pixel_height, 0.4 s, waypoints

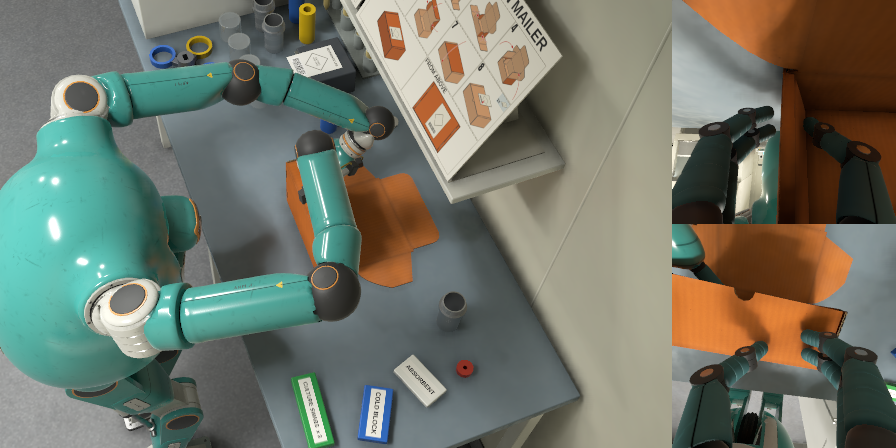R 37 1499 952, 10 99 3, 57 -3 -82, 36, tips 0 -27 145, 12 26 147, -12 27 147. L -13 1626 1107, -68 69 -26, 35 -1 -94, 30, tips 0 29 145, 12 -19 146, -12 -17 147. Base. Camera 1662, 3 85 53, 100 -4 0

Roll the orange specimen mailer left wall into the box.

R323221148497500500513t500488502i500500500m500502501 L299187035500500501494t500501500i500506500m500508500 B500500500
